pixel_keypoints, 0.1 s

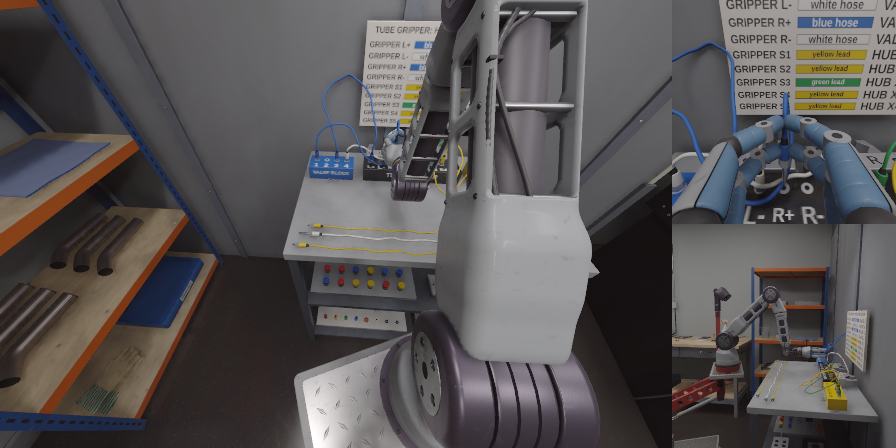R 199 -277 734, 7 -73 68, 100 4 -7, 0, tips 18 -7 147, 18 7 147, -18 11 146, -18 -11 145. Camera 500, 0 -68 -74

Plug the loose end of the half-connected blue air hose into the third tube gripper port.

R563404521555373513561373514t500531480i500458468m500460472r500539473
